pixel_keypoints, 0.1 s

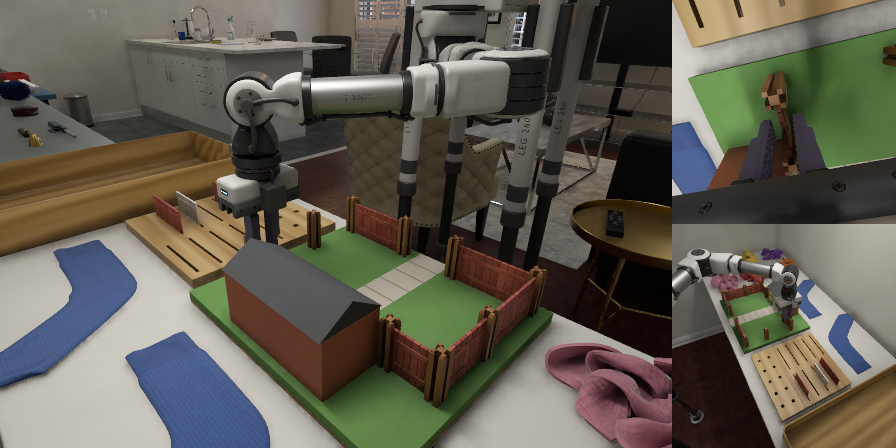R -112 36 664, 0 90 44, 73 -30 62, 20. Base. Camera 406, 0 -90 -43

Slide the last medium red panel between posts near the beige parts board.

R419394489
